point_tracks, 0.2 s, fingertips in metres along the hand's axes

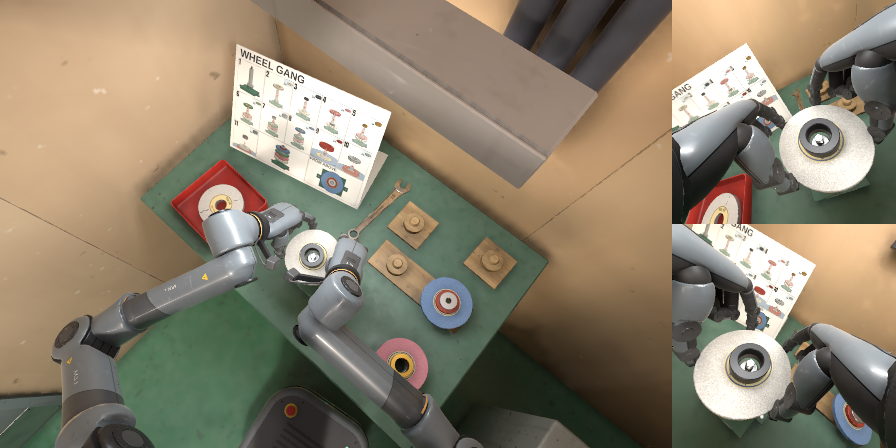R 0 81 916, -19 26 95, 46 -83 32, 53, tips 8 -3 122, 27 88 125, 6 45 63, -14 43 56. L -86 34 931, 17 47 87, -57 76 -31, 49, tips 9 -2 123, 27 -89 125, 6 -45 64, -13 -42 57. Base. Camera 1076, -2 -34 -94
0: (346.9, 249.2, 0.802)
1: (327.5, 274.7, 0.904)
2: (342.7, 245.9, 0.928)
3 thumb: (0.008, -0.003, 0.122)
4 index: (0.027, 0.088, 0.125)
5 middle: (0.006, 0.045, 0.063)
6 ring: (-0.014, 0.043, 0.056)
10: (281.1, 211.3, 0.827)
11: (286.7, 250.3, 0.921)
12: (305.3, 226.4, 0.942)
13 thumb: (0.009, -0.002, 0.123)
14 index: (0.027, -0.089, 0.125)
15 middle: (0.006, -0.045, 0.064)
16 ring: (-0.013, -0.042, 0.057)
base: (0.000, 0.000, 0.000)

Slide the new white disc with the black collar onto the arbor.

0: (343.5, 250.8, 0.816)
1: (325.8, 272.4, 0.921)
2: (337.5, 249.6, 0.939)
3 thumb: (0.017, 0.012, 0.124)
4 index: (0.026, 0.079, 0.125)
6 ring: (-0.013, 0.042, 0.057)
10: (285.0, 216.9, 0.842)
11: (292.3, 252.3, 0.937)
12: (306.9, 234.3, 0.953)
13 thumb: (0.017, -0.013, 0.124)
14 index: (0.027, -0.079, 0.125)
16 ring: (-0.013, -0.041, 0.057)
